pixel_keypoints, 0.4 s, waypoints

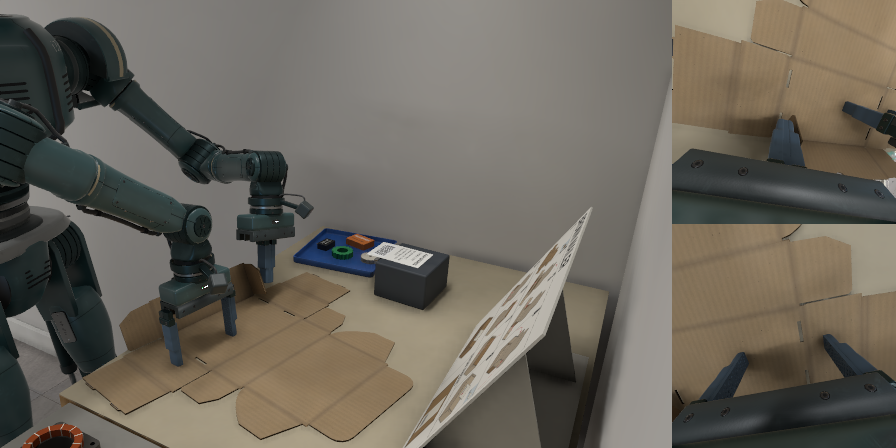R -219 198 958, 6 95 30, -62 27 -74, 104. L -133 100 1102, -1 99 10, -63 7 -77, 0. Base. Camera 1408, 3 -93 -37

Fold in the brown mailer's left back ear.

R358584506394659506336707506 L454454483455549485465545489 B500500500
